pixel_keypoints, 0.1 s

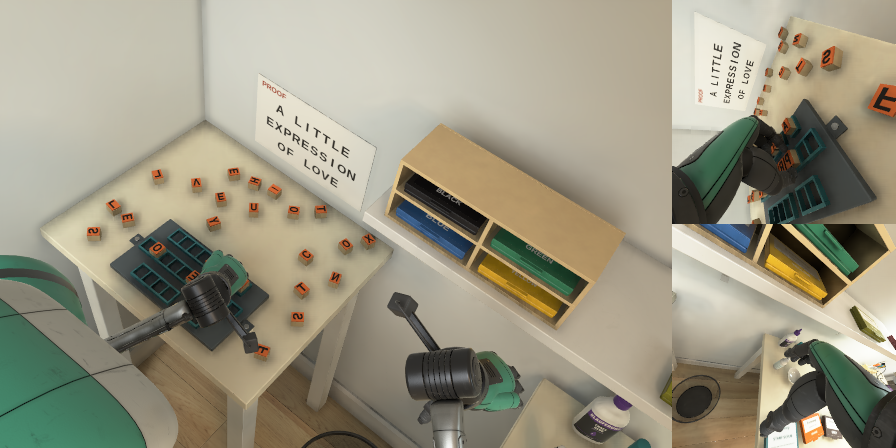R 169 236 858, -13 62 77, 87 -30 39, 96, tips 15 -12 123, 21 106 124, 4 106 125, -13 107 122, -28 104 102. L -227 124 1182, -51 29 81, -57 59 -57, 15, tips 15 -26 124, 15 -67 125, 7 -45 63, -10 -43 55, -22 -42 51. Base. Camera 1060, 13 -62 -77

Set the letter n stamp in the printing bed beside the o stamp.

R652697500 L405568491372602490386581493t500504500i500495500m499502508r500502506l501502505 B500500500
